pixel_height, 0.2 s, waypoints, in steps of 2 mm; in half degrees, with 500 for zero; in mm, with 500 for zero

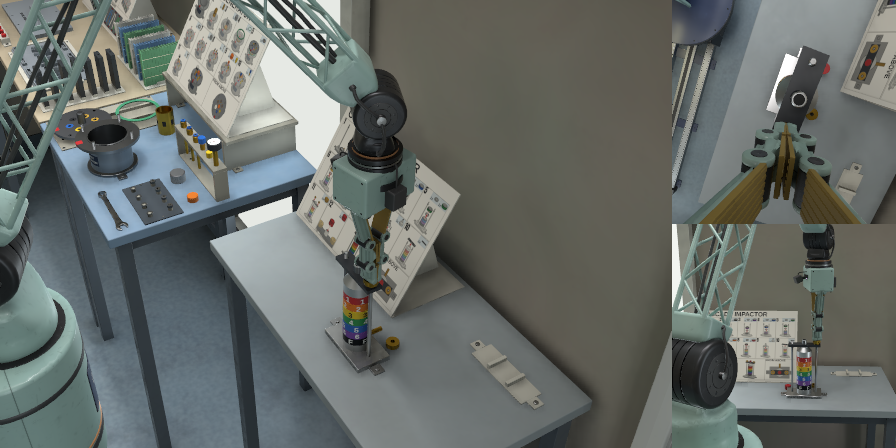R 63 961 1114, 0 100 0, 74 0 68, 0. Camera 2047, 0 61 79, 100 0 0

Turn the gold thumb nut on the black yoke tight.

R370274537500501500500
